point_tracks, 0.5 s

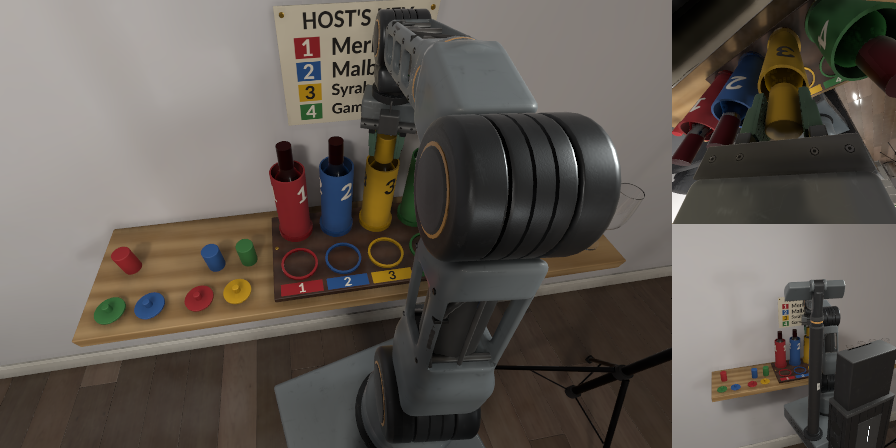R 94 -147 595, 0 63 77, 98 15 -12, 35. Base. Camera 592, 0 -64 -77
0: (393.3, 83.5, 0.503)
1: (369.9, 143.6, 0.599)
2: (399.1, 147.1, 0.592)
base: (0.000, 0.000, 0.000)

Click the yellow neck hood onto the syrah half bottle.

0: (391.6, 94.5, 0.517)
1: (378.0, 152.8, 0.611)
2: (388.3, 154.0, 0.609)
